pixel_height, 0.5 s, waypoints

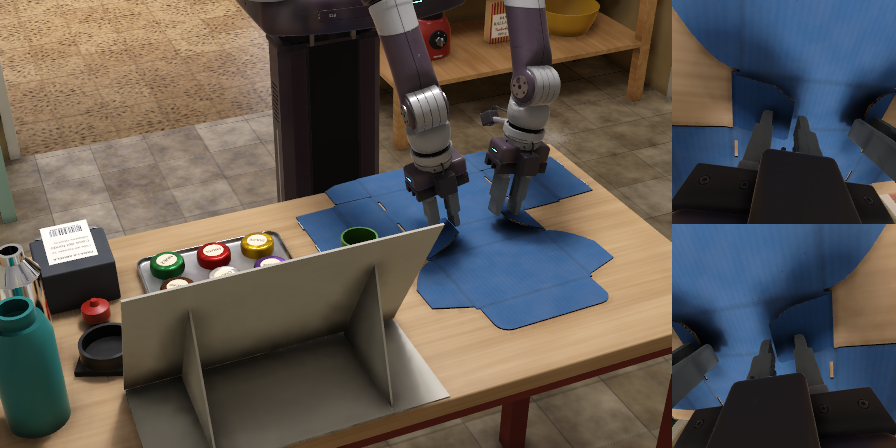R 168 926 1453, 18 98 5, -91 18 -37, 26. L 279 925 1497, -17 98 -10, -91 -20 -35, 28. Base. Camera 963, -1 54 84, 100 2 0

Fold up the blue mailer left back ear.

R444227022500500499500 L501212024499500501501 B500501499
